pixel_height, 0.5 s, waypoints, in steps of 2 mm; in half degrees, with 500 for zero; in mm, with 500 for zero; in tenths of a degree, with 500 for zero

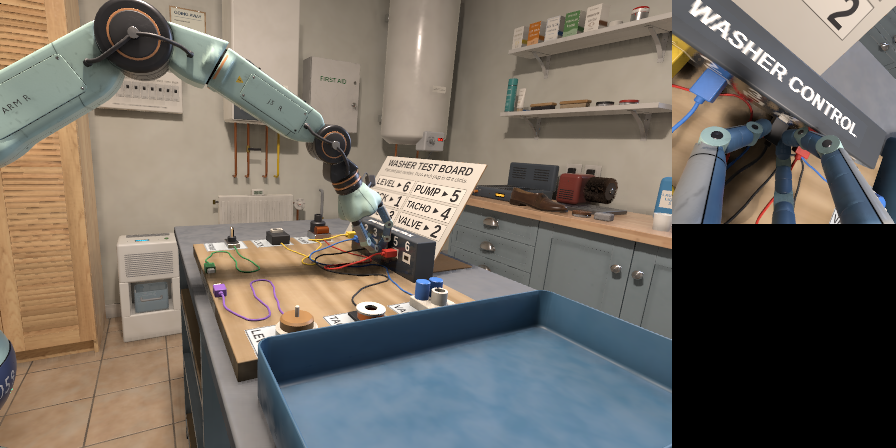R 105 212 795, 48 85 23, 51 -6 -86, 10, tips 0 -25 146, 2 5 144, -8 4 145. Base. Camera 1116, 1 21 98, 100 -5 0

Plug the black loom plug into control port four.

R383244451500502500519t500532482i472481470m534481467 B500500500
